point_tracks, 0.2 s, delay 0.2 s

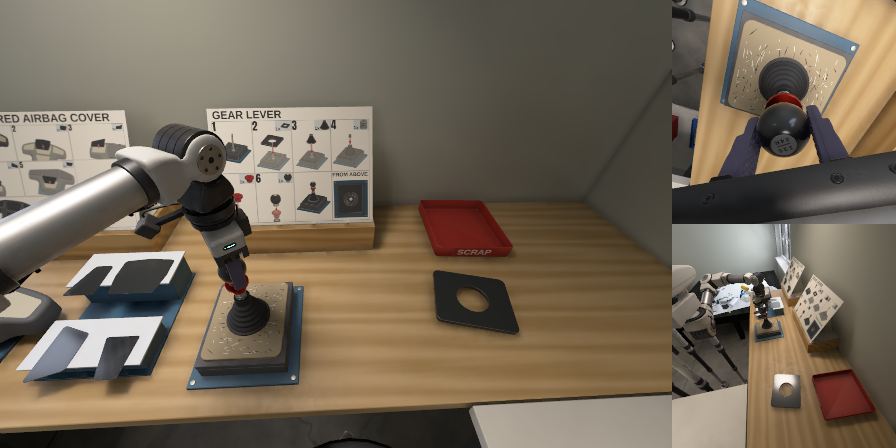R -181 85 490, 0 77 64, -58 -51 63, 46. Base. Camera 575, 0 -77 -63
0: (213.5, 217.6, 0.414)
1: (239.6, 283.0, 0.469)
2: (226.4, 259.7, 0.511)
base: (0.000, 0.000, 0.000)

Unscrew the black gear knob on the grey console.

0: (213.5, 217.6, 0.414)
1: (241.2, 286.0, 0.465)
2: (225.1, 257.3, 0.516)
